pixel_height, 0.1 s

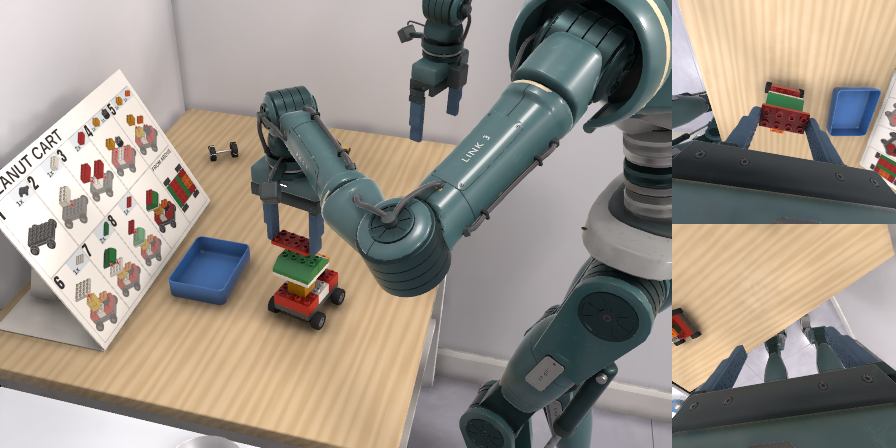R 177 626 1161, 0 100 0, 61 0 79, 110. L -58 676 887, 1 100 -1, -87 1 49, 63. Base. Camera 840, 0 59 81, 100 -1 0

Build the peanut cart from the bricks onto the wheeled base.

R434120214 L293246146500499501488 B500500500
